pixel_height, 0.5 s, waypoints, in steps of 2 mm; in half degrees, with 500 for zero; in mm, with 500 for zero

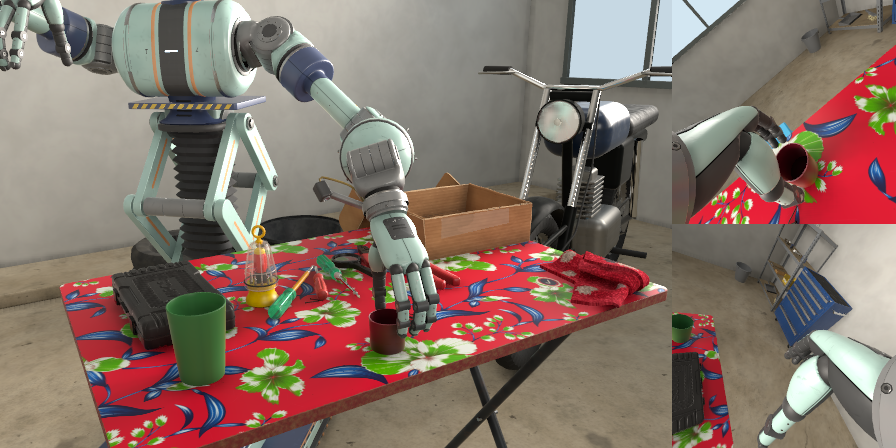R -454 11 958, 0 100 0, -27 0 -96, 96, tips 15 -12 123, 21 106 124, 4 106 125, -13 107 122. L 72 356 760, -1 100 0, -34 0 94, 68, tips 15 -6 124, 21 -88 125, 4 -89 125, -12 -90 122. Camera 1146, -1 28 96, 100 2 0

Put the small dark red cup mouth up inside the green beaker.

R040059567 L392313395499501499478t500490500i500511500m500511500r500514500
